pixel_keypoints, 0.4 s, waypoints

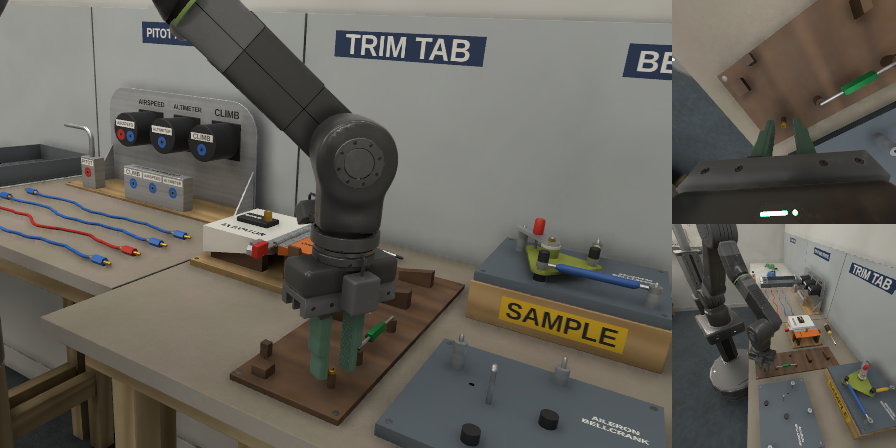R -3 148 571, -8 95 29, 83 -9 54, 26. Base. Camera 345, 8 -96 -29

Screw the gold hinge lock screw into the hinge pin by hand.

R506549500489707512504700488 B500500500
